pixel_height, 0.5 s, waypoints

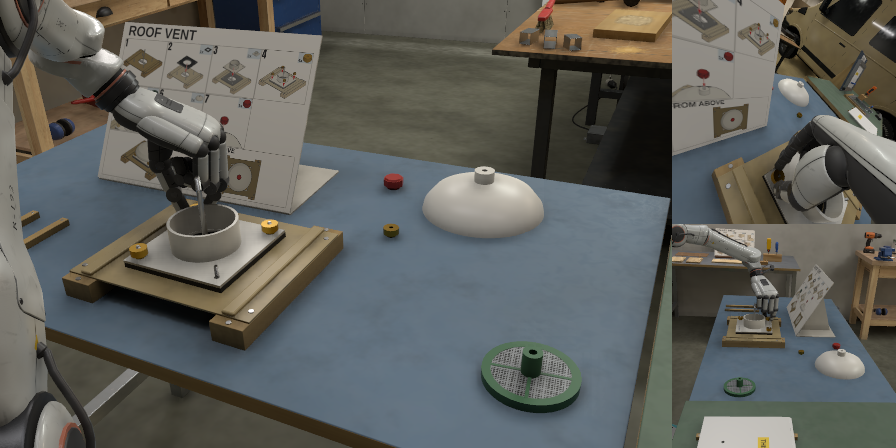R -231 457 941, 0 100 1, 100 0 7, 6, tips 15 46 177, 29 83 179, 9 63 98, -14 59 88, -31 58 80. Base. Camera 526, -2 47 88, 100 4 0

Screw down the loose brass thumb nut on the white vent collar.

R196201070500500500506t507495499i494505499m500500500r500500500l500500499 B501500500
